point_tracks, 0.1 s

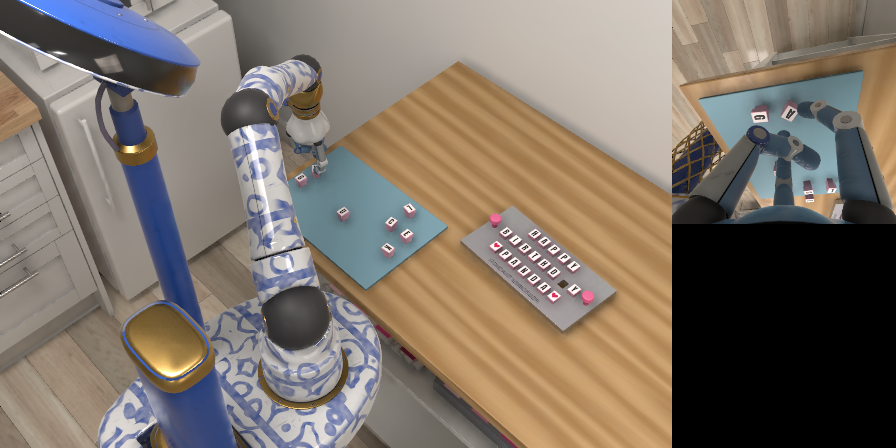R -55 -139 2028, 4 64 76, 100 -5 -1, 38, tips 0 29 102, 23 13 147, -23 13 147. Base. Camera 1513, -5 -64 -76
0: (306.5, 120.2, 1.936)
1: (296.8, 160.6, 2.028)
2: (323.2, 159.2, 2.028)
3: (0.000, 0.029, 0.102)
4: (0.023, 0.013, 0.147)
5: (-0.023, 0.013, 0.147)
base: (0.000, 0.000, 0.000)

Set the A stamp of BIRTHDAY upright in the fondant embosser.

0: (306.5, 121.3, 1.939)
1: (296.8, 161.6, 2.031)
2: (323.3, 160.2, 2.031)
3: (0.000, 0.028, 0.102)
4: (0.023, 0.014, 0.147)
5: (-0.023, 0.013, 0.146)
